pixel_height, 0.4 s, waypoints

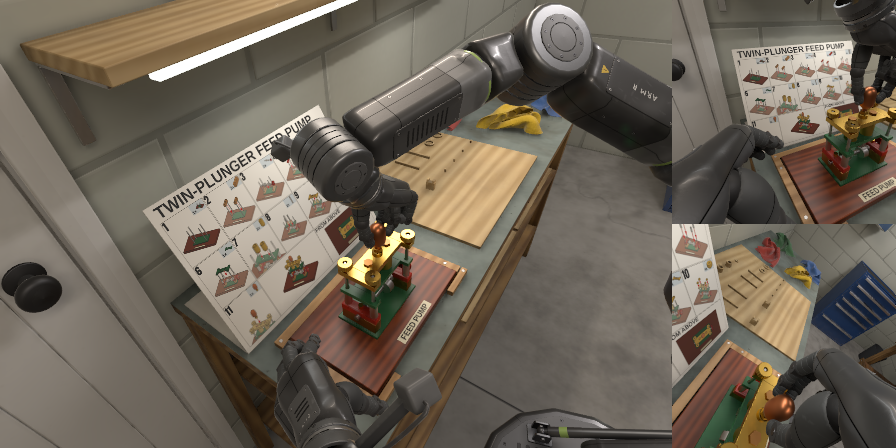R 33 415 451, 0 100 0, 63 0 77, 23, tips 15 27 124, 24 65 125, 6 65 125, -10 43 56, -22 42 51. L -27 458 241, 29 79 54, 73 18 -66, 96, tips 15 12 123, 21 -106 124, 4 -106 125, -13 -107 122, -28 -104 102. Base. Camera 610, -5 65 75, 100 8 0

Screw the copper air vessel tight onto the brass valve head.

R377232194500499500507t500497500i500504500m500504500r500498502l501499500 L342373152500500500500 B500500500
